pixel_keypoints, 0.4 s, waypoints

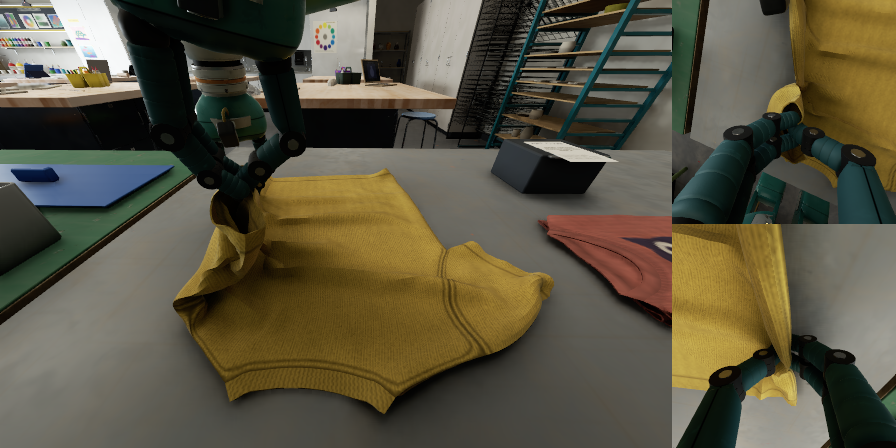R -148 -60 385, -3 76 65, -94 19 -27, 0, tips 0 -7 147, 12 5 147, -12 6 148. L -88 -38 182, -25 72 64, 95 3 32, 0, tips 0 13 142, 12 7 143, -12 9 142. Base. Head 0 35. Camera 198, 0 -82 -57

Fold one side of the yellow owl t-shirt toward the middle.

R399332501421444498408446497t500531480i500477487m500475486 L383122505t500483491i500514491m500510493 B500500500 E503501
